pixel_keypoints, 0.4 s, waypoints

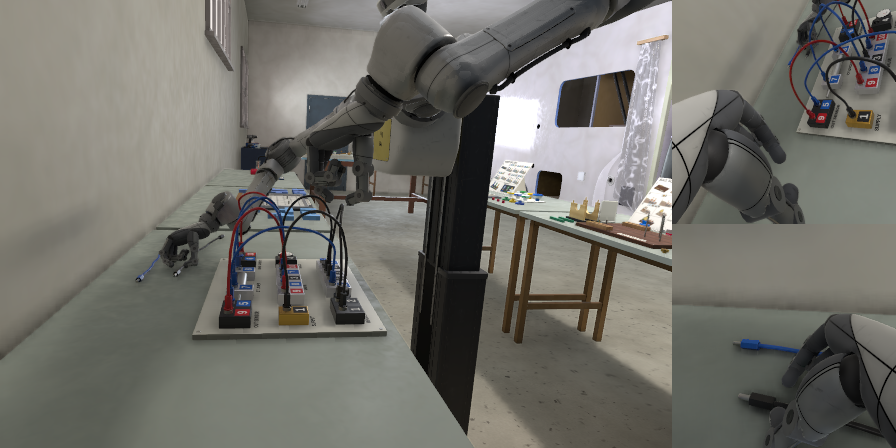R -439 119 1231, 2 89 -45, -99 -3 -10, 12, tips 16 31 122, 18 71 124, 6 47 79, -11 43 71. L 5 -33 649, -5 98 20, 81 16 -57, 12, tips 16 -30 122, 18 -71 124, 7 -47 80, -11 -43 71. Base. Camera 400, 5 -98 -20

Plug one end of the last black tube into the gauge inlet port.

R349513501348570501339570502t501507498i501493497m500500499r500500500 L507341500512468498492464502t501500500i500500500m500500500r500500499 B500500500
